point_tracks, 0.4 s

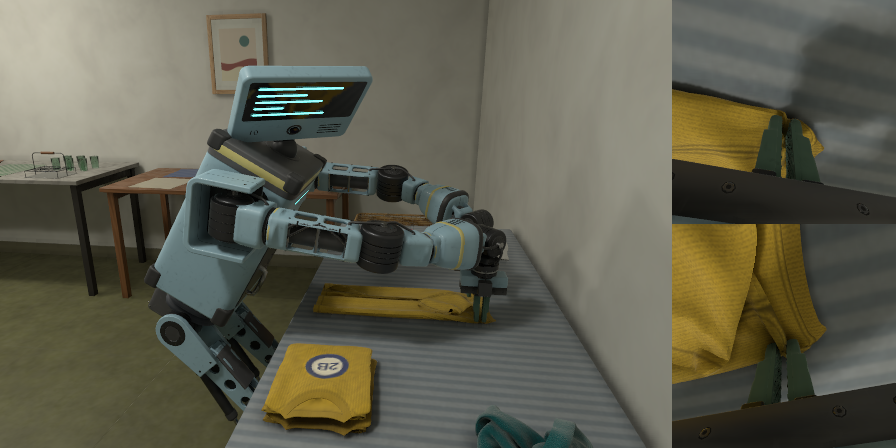R 374 240 1241, 1 96 29, 99 4 -15, 8. L 393 197 1383, 2 96 29, 99 2 -16, 6. Base. Camera 1388, -1 -96 -29
0: (482.7, 272.6, 1.206)
1: (473.5, 315.1, 1.243)
2: (484.5, 315.8, 1.239)
10: (473.5, 252.3, 1.348)
11: (475.8, 291.5, 1.381)
12: (466.3, 291.1, 1.385)
base: (0.000, 0.000, 0.000)

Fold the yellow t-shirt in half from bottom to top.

0: (481.8, 272.9, 1.207)
1: (472.4, 315.3, 1.244)
2: (483.5, 316.1, 1.240)
10: (472.1, 252.9, 1.349)
11: (474.5, 292.0, 1.382)
12: (464.7, 291.6, 1.386)
